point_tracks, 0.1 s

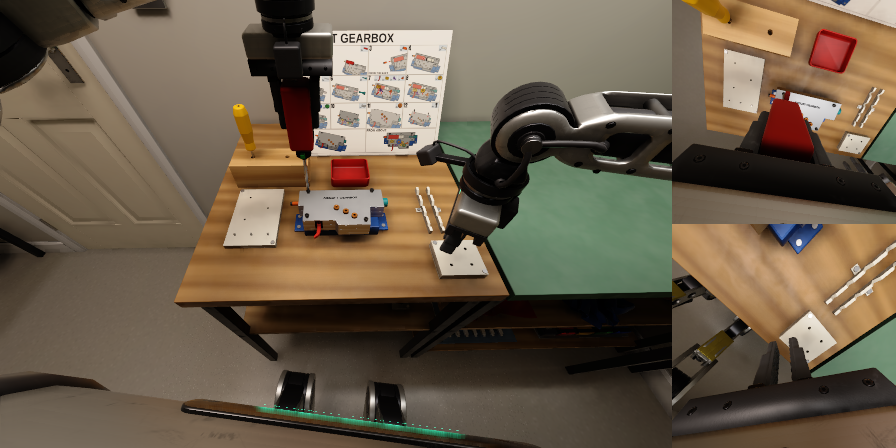R 193 29 404, 0 62 79, 48 -69 54, 16. L -61 -174 398, 0 62 79, 100 -2 2, 42. Base. Head 6 52. Camera 438, 0 -62 -79
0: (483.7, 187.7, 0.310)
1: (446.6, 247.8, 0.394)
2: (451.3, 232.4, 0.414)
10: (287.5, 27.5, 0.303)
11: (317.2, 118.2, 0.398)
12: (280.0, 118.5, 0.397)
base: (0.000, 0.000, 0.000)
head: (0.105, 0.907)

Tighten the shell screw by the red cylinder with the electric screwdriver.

0: (483.8, 187.9, 0.310)
1: (446.7, 247.8, 0.394)
2: (451.4, 232.4, 0.414)
10: (287.9, 29.2, 0.305)
11: (314.2, 119.0, 0.401)
12: (283.2, 119.3, 0.400)
